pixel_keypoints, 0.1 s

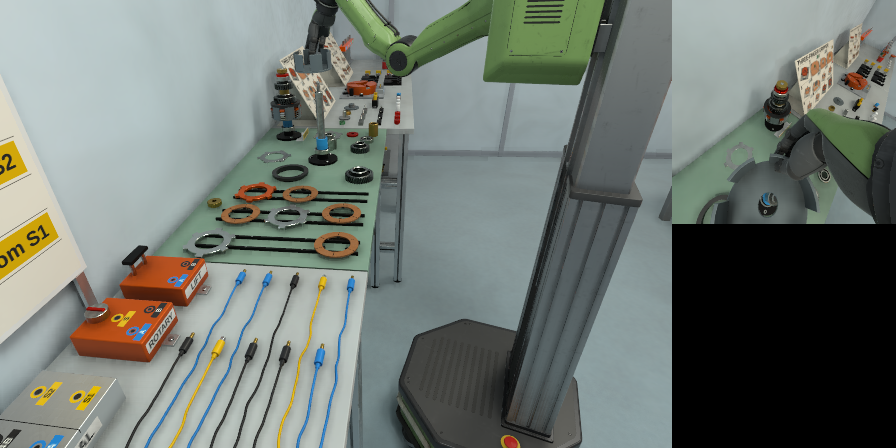R -79 -510 1225, -21 95 22, -16 -26 95, 0, tips 16 40 124, 24 52 125, 6 55 125, -10 43 56. Base. Camera 1303, -4 -86 -51

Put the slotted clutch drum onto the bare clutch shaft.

R481188498474250497473251497t509529486i498493497m498481488r500499500 B500500493
